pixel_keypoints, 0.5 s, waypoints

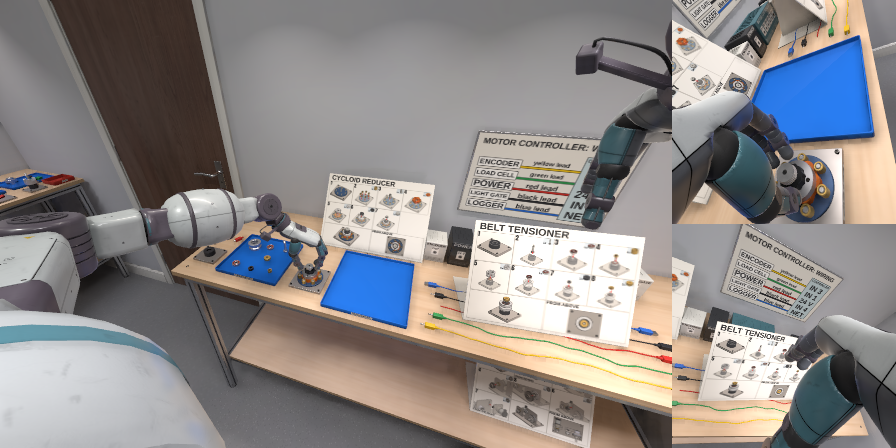R 401 -38 407, 0 85 53, 66 -39 64, 119, tips 21 -13 152, 30 130 154, 6 130 155. L -95 138 903, 1 85 53, -98 12 -17, 35, tips 22 -31 153, 33 -87 154, 9 -87 154. Camera 664, 0 -85 -53

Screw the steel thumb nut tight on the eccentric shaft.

R804339501755487501757442501 L469516495467564489477554507t500500500i500502500m500501500
